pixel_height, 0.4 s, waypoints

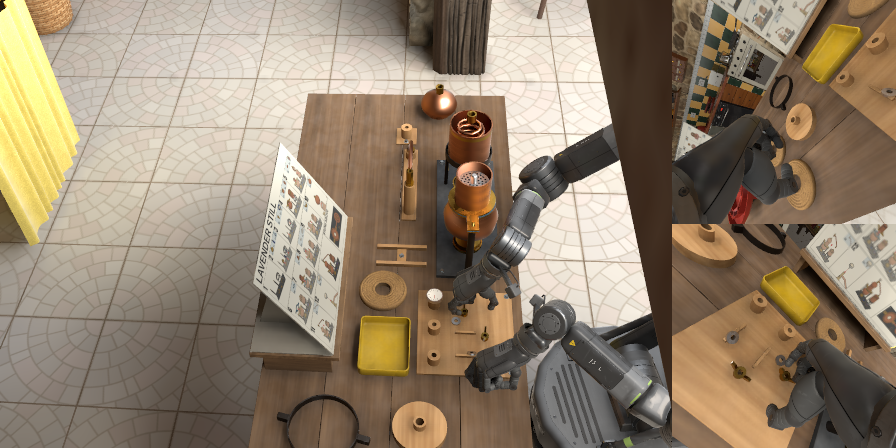R 245 1596 1112, 17 99 1, -98 17 -8, 42, tips 15 7 121, 15 84 119, 7 44 74, -10 40 66, -21 39 59. L 242 1491 835, -3 94 -34, 100 0 -9, 14, tips 17 -27 106, 18 -68 108, 6 -44 74, -10 -40 66, -22 -39 60. Base. Camera 1636, -4 75 66, 100 5 0

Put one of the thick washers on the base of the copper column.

R466310060502530512476t501518484i502484489m500500500r500499499l500500500 L491389145500502501501t500500500i500500500m500500500r500501499l500500500 B500501500
